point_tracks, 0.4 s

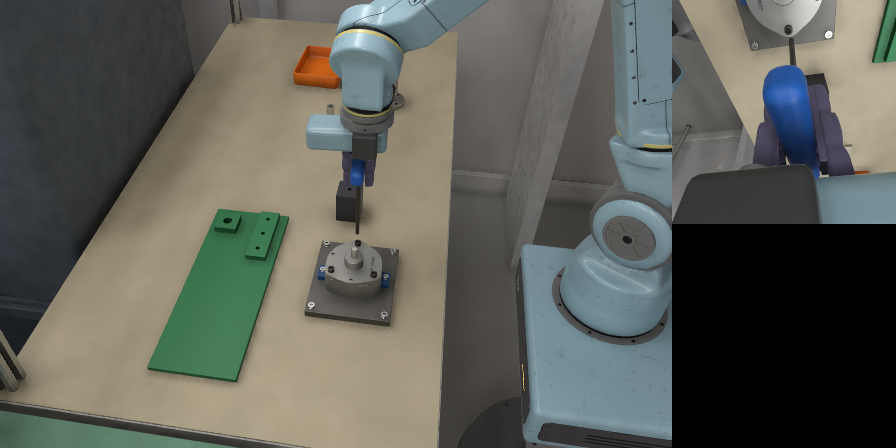R 40 -66 882, 0 74 67, -100 -6 7, 17. Camera 727, 0 -73 -68
0: (366.5, 100.1, 0.802)
1: (377.3, 176.1, 0.881)
2: (350.5, 174.5, 0.884)

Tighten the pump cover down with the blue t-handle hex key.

0: (366.6, 108.5, 0.803)
1: (371.2, 183.3, 0.883)
2: (356.8, 182.5, 0.885)
